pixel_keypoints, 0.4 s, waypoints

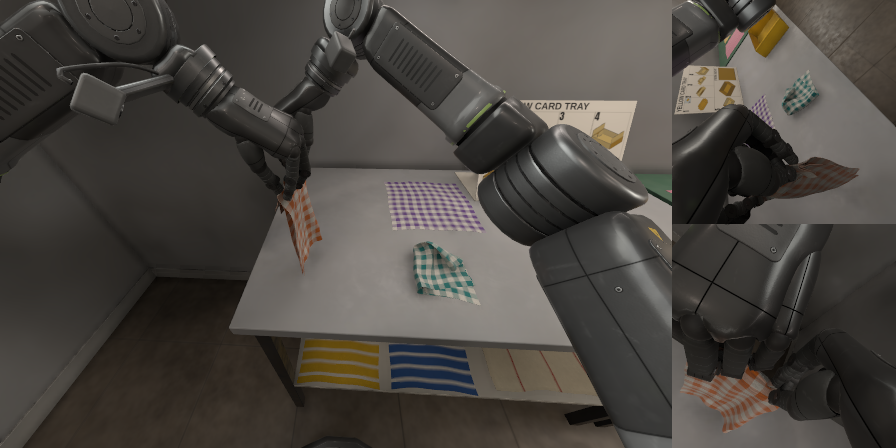R -75 -109 412, 1 75 66, -100 -2 4, 0, tips 16 38 125, 22 54 127, 8 53 127, -12 47 122, -27 49 109. L -80 -52 343, 1 60 80, -100 -3 4, 0, tips 13 -39 125, 22 -52 126, 3 -53 126, -13 -47 122, -27 -49 109. Base. Head 3 32. Camera 1274, -1 -75 -66

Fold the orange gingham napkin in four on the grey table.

R449301503t504541478i498476489m498486493r500500500l500500500 L428333503t507460478i497522489m503512493r500500500l500500500 B500500500
